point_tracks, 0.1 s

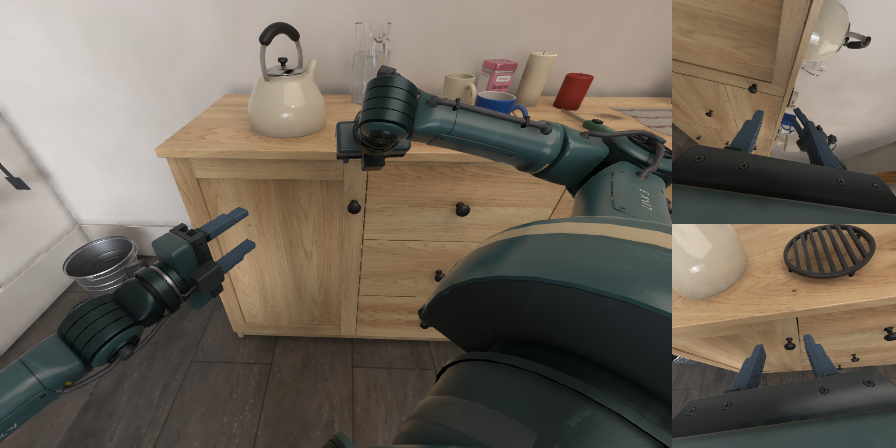R 51 -129 549, -5 3 100, 100 -5 5, 53. L -151 12 465, 53 -51 67, 0 -79 -61, 56. Camera 1083, 0 -79 -61
0: (373.3, 134.2, 0.430)
1: (342.6, 155.9, 0.548)
2: (380.8, 154.5, 0.551)
10: (174.1, 278.0, 0.384)
11: (236.7, 211.0, 0.442)
12: (245.9, 247.6, 0.488)

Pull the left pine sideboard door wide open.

0: (372.3, 146.3, 0.441)
1: (342.4, 165.1, 0.559)
2: (379.8, 163.6, 0.563)
10: (178.8, 287.3, 0.396)
11: (239.3, 220.9, 0.454)
12: (248.0, 255.7, 0.500)
